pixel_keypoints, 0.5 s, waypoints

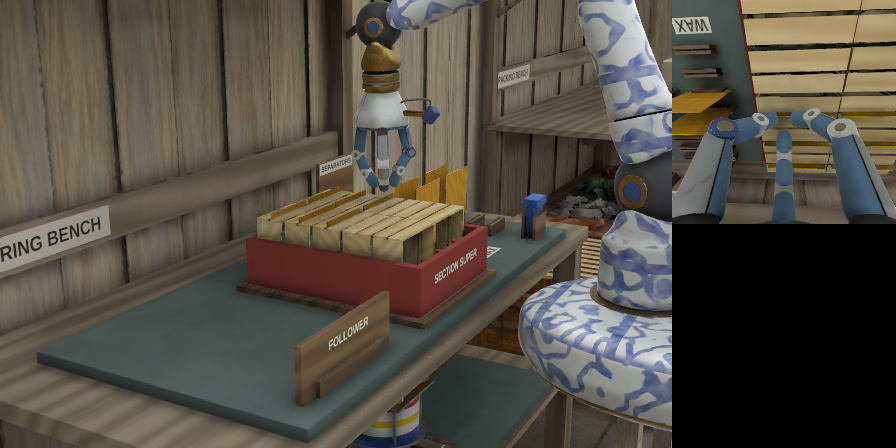R 79 -73 1507, 5 95 30, -89 18 -42, 18, tips 0 -17 147, 15 8 146, -14 8 147. Base. Camera 1373, -1 -96 -27

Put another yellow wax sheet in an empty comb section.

R590312589599408587580413585t500500500i501500500m500500500 B500500500
